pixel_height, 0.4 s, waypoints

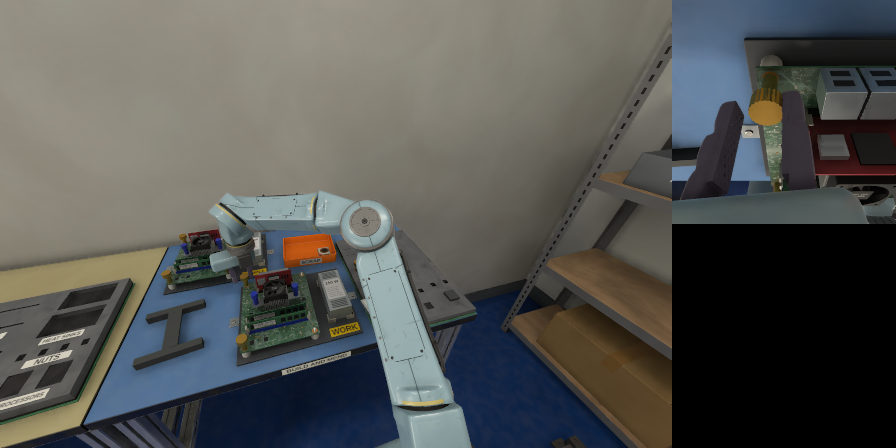R -246 479 503, 0 100 0, 88 0 47, 30. Camera 528, 0 53 85, 100 0 0

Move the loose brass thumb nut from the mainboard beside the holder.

R248273049500515500499
